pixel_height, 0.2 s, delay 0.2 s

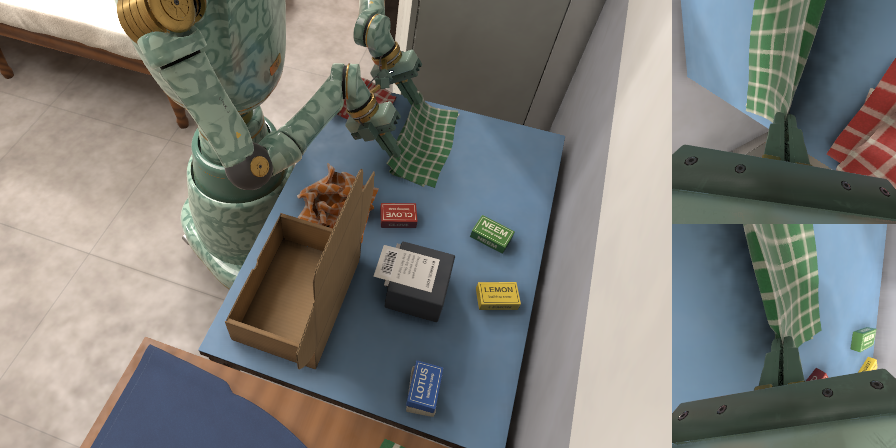R 135 1019 901, 55 81 -21, 76 -59 -27, 2. L 196 1019 1072, 54 81 -21, -76 58 28, 2. Base. Camera 1063, 0 83 56, 100 0 0

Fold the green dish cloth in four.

R386153029497500493501 L407101028497500493501 B500500500
